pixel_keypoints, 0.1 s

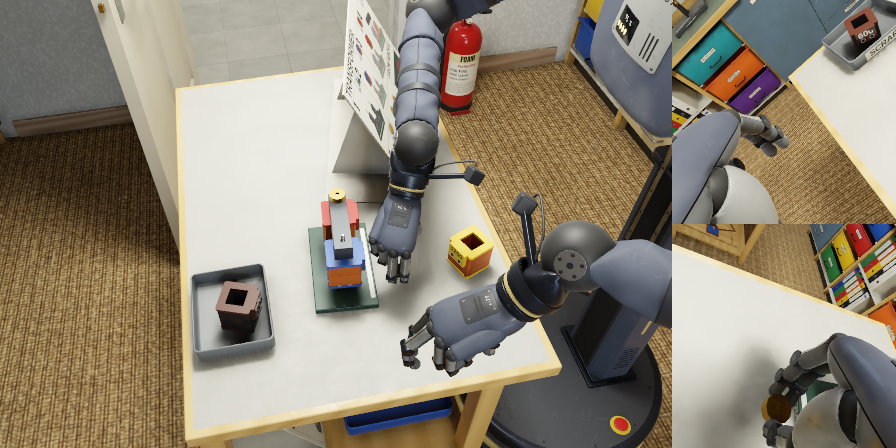R 114 77 1056, 2 66 75, -32 72 -62, 18, tips 15 30 124, 24 63 125, 6 62 125, -10 40 60, -21 39 54. L 146 161 769, 3 66 75, 99 -9 5, 81, tips 15 1 124, 24 -94 125, 6 -95 126, -10 -40 66, -21 -39 60. Base. Camera 888, -3 -66 -75

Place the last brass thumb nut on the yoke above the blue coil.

R565467465562532464561549471t501519494i498490497m500490496r500501497l500501498 L626606500650681500576694500t500500500i500499500m500500500r500500500l500500500 B500500500
